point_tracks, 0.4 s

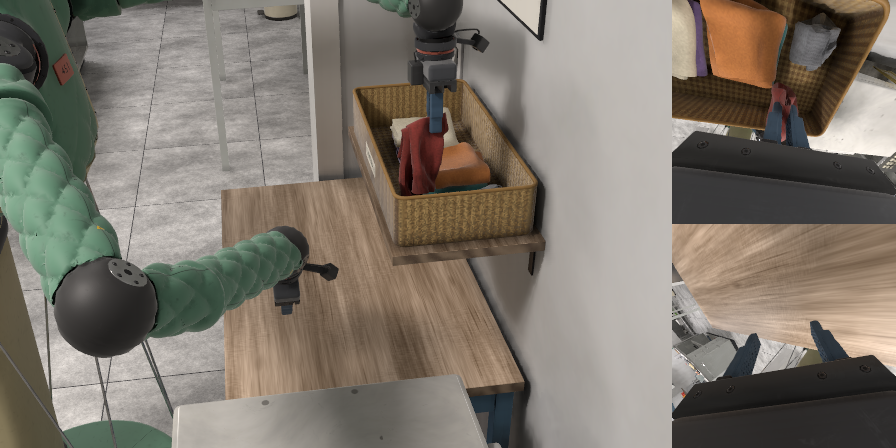R -101 132 1636, -5 41 91, 12 91 -40, 71. L 172 -175 1453, 4 89 45, 14 44 -89, 8. Base. Camera 1871, -3 -85 -52
0: (283.4, 268.0, 1.527)
1: (281.4, 268.4, 1.654)
2: (286.0, 311.6, 1.618)
10: (434.3, 55.6, 1.399)
11: (435.4, 125.6, 1.441)
12: (431.6, 120.3, 1.465)
base: (0.000, 0.000, 0.000)

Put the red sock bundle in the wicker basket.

0: (283.2, 267.8, 1.527)
1: (281.3, 268.2, 1.654)
2: (285.8, 311.4, 1.618)
10: (436.0, 73.1, 1.395)
11: (436.0, 140.9, 1.446)
12: (432.7, 135.2, 1.467)
